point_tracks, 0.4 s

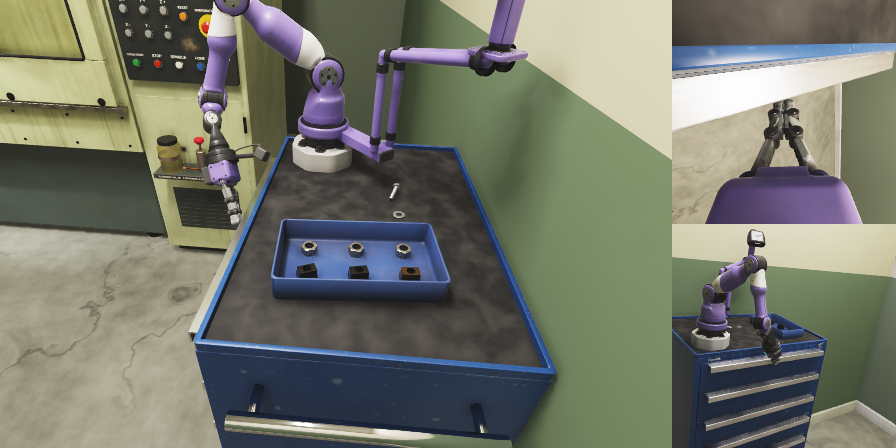R -209 -12 808, 25 97 -2, -14 2 -99, 0. Camera 1386, 4 -82 -58
0: (221.4, 162.2, 0.810)
1: (237.2, 217.4, 0.818)
2: (233.5, 217.5, 0.798)

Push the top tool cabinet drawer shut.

0: (223.3, 162.3, 0.809)
1: (239.4, 217.6, 0.817)
2: (235.6, 217.6, 0.797)
